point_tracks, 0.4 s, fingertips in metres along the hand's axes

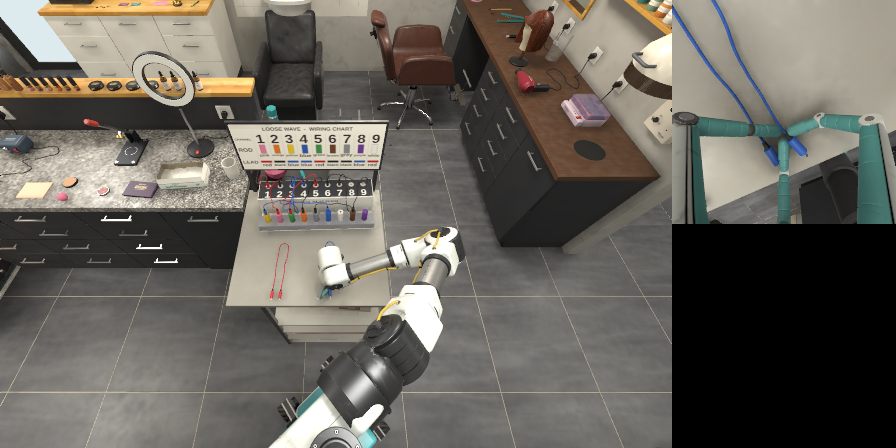R -33 280 1224, -5 55 83, 47 75 -47, 11, tips 0 -11 167, 10 6 168, -11 6 168. Base. Head -42 57. Camera 2044, 0 -53 -85
0: (328.0, 278.0, 1.124)
1: (325.7, 286.0, 1.232)
2: (329.0, 292.2, 1.217)
3 thumb: (0.000, -0.011, 0.167)
4 index: (0.010, 0.006, 0.168)
5 middle: (-0.011, 0.006, 0.168)
base: (0.000, 0.000, 0.000)
head: (-0.725, 1.003)

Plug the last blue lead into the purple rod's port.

0: (327.0, 278.9, 1.125)
1: (326.0, 286.6, 1.233)
2: (329.0, 292.2, 1.220)
3 thumb: (0.000, -0.004, 0.168)
5 middle: (-0.013, 0.007, 0.167)
head: (-0.723, 1.003)
